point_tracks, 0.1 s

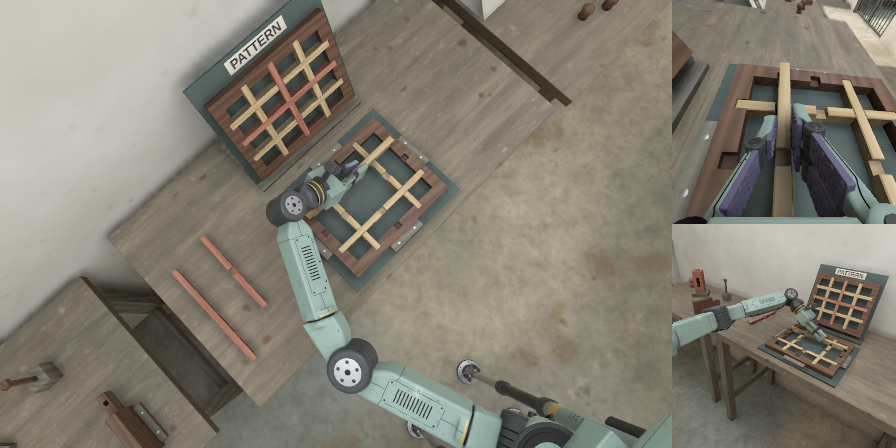R 50 -137 1155, 65 -43 63, 69 67 -26, 15. Base. Camera 1162, 0 -20 -98
0: (323.3, 186.6, 1.079)
1: (350.2, 164.0, 1.159)
2: (360.0, 172.9, 1.150)
base: (0.000, 0.000, 0.000)

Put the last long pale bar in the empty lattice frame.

0: (322.1, 186.5, 1.083)
1: (351.6, 166.9, 1.161)
2: (357.2, 171.8, 1.155)
